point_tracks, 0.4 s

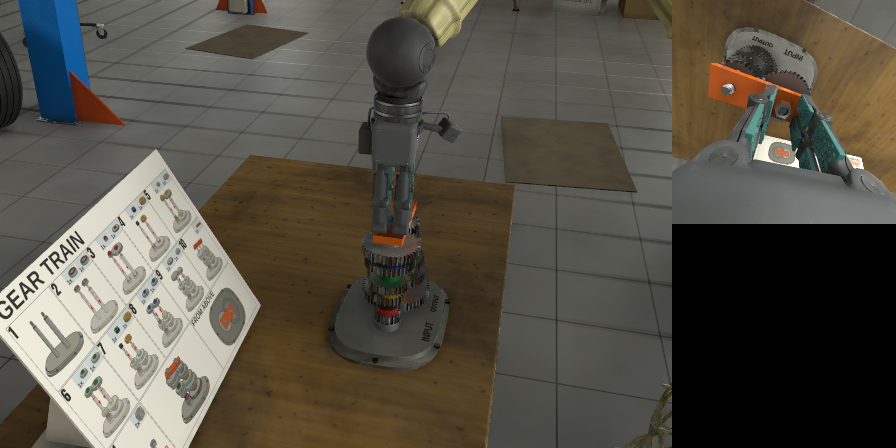R 79 -13 1028, -1 88 47, -19 46 -87, 29. Base. Camera 688, 1 -88 -48
0: (395.5, 133.6, 0.971)
1: (393.3, 205.8, 1.049)
2: (389.0, 221.4, 1.006)
base: (0.000, 0.000, 0.000)

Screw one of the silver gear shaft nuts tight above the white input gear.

0: (395.3, 133.7, 0.971)
1: (378.6, 207.6, 1.044)
2: (403.9, 219.6, 1.012)
